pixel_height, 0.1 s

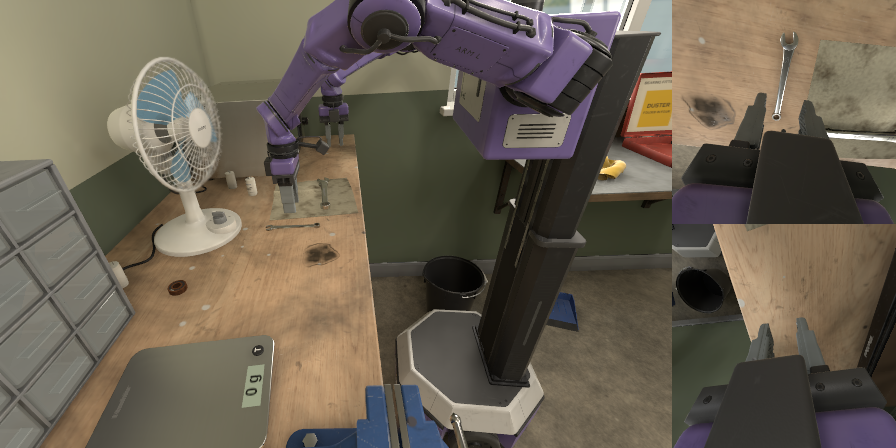R -22 340 1089, 0 100 0, -100 0 -6, 31. L -130 363 695, 0 100 0, 3 0 100, 42. Base. Camera 592, -3 53 85, 100 5 0

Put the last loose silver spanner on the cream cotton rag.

R334141251 L289203227500499500500 B500500500
